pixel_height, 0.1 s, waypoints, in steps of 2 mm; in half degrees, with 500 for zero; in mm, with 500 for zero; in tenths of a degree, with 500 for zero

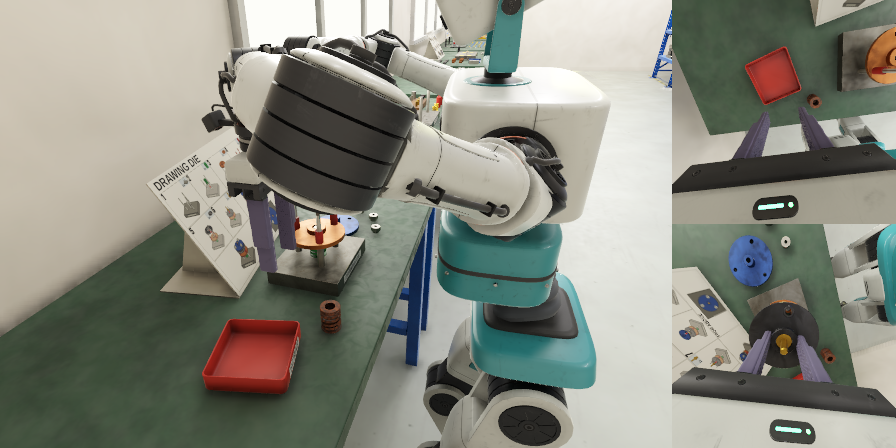R -65 335 834, 0 100 0, 64 0 -77, 48. L -103 329 537, 0 100 0, 35 0 94, 54. Base. Camera 1394, -2 47 88, 100 5 0

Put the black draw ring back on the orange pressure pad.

R312178532500500500490 L278251533500500501500 B500500500
